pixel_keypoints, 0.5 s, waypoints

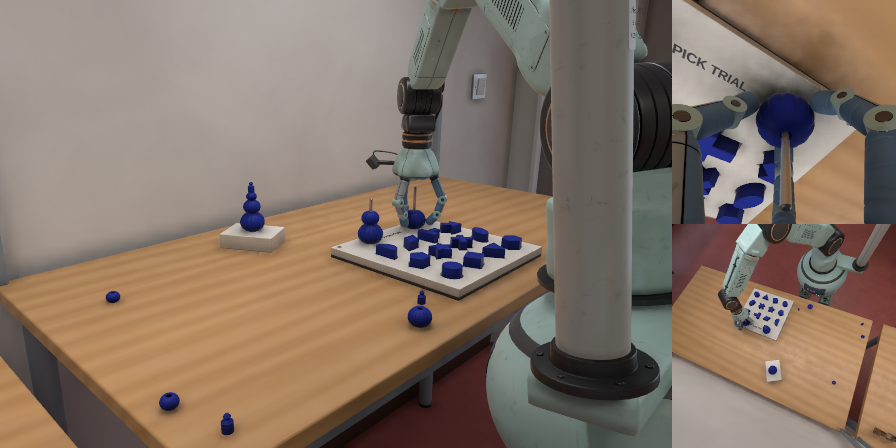R 164 -14 1171, 0 96 28, 67 -21 72, 49, tips 0 -31 146, 28 17 146, -29 17 146. Base. Camera 365, 0 -96 -29

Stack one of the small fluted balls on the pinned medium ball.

R578356482566448480586439485t500496500i502501500m499501500
